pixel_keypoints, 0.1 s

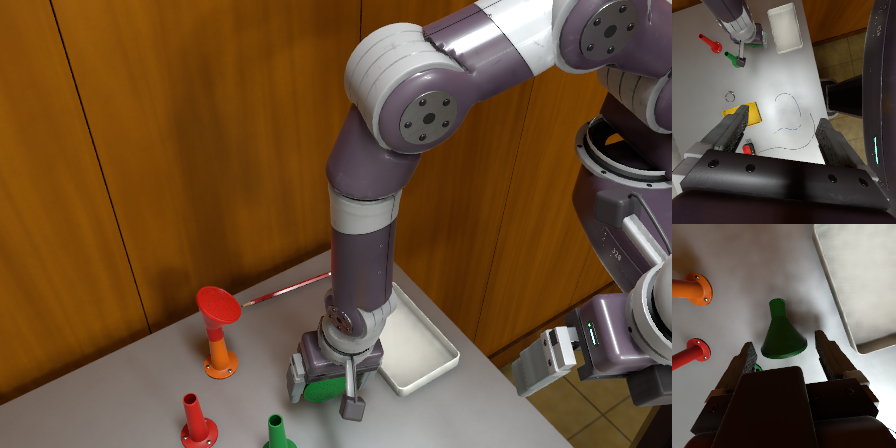R -12 217 963, -17 58 79, 95 -12 30, 84. L 206 123 586, -16 45 88, 98 -3 19, 94. Camera 872, 0 -71 -70

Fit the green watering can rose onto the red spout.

R504684511453752510524731510 L827648500807712500682725500
